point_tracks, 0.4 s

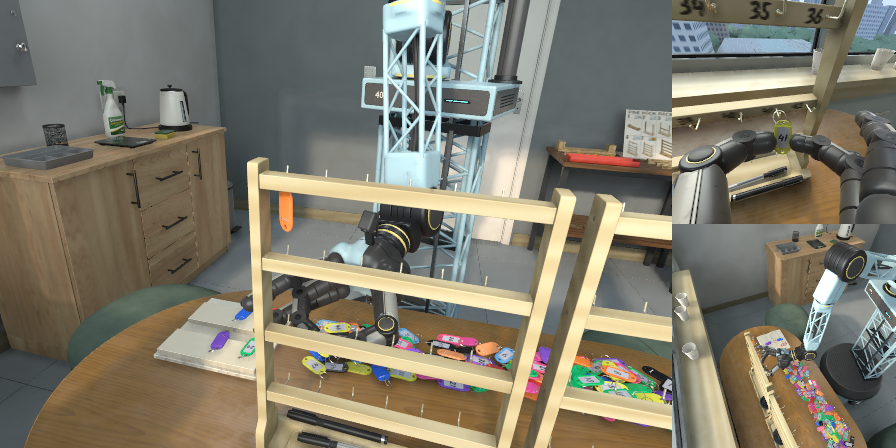R -19 147 509, -52 61 -60, -84 -24 49, 15, tips 0 -21 158, 30 100 173, 0 17 160, -30 100 173. Camera 1227, 4 -93 -37
0: (365.5, 275.2, 0.581)
1: (331.0, 346.9, 0.501)
2: (308.0, 336.3, 0.518)
3: (0.000, -0.021, 0.158)
4: (0.030, 0.100, 0.173)
5: (0.000, 0.017, 0.160)
6: (-0.030, 0.100, 0.173)

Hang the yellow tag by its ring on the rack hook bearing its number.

0: (374.8, 298.2, 0.582)
1: (324.7, 355.5, 0.500)
2: (312.5, 348.1, 0.512)
3: (0.000, -0.018, 0.157)
5: (0.000, 0.012, 0.158)
6: (-0.030, 0.101, 0.173)
